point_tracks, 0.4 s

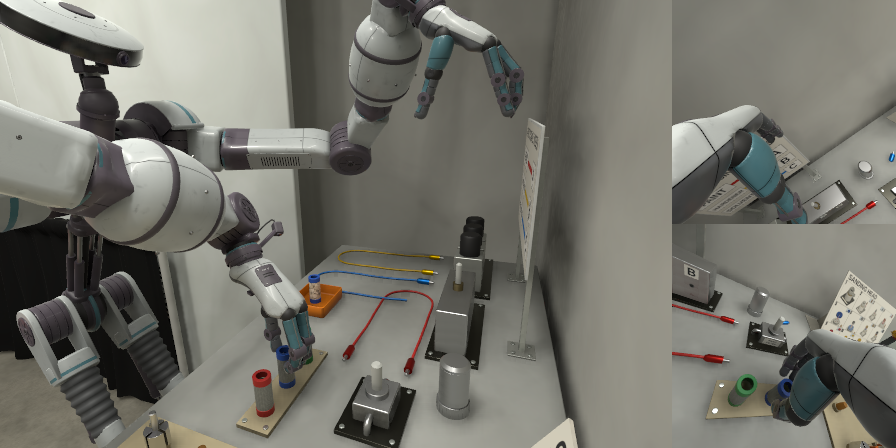R -89 224 661, 4 96 29, 66 19 -72, 42, tips 22 28 153, 30 90 154, 6 91 154. L 218 -199 638, 4 96 29, -88 -10 46, 119, tips 22 14 152, 30 -130 154, 6 -130 154. Base. Camera 1334, -4 -96 -29
0: (279.0, 287.8, 0.627)
1: (275.2, 341.8, 0.684)
2: (295.1, 357.0, 0.639)
3: (0.022, 0.028, 0.153)
4: (0.030, 0.090, 0.154)
5: (0.006, 0.091, 0.154)
10: (466.3, 29.3, 0.604)
11: (422.0, 108.6, 0.670)
12: (506.6, 105.0, 0.606)
13: (0.022, 0.014, 0.152)
14: (0.030, -0.130, 0.154)
15: (0.006, -0.130, 0.154)
base: (0.000, 0.000, 0.000)

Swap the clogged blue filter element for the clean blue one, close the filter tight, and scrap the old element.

0: (279.2, 292.7, 0.629)
1: (275.3, 346.0, 0.687)
2: (295.6, 361.8, 0.641)
3: (0.022, 0.025, 0.153)
10: (465.9, 29.4, 0.604)
11: (421.6, 108.6, 0.671)
12: (506.2, 105.0, 0.607)
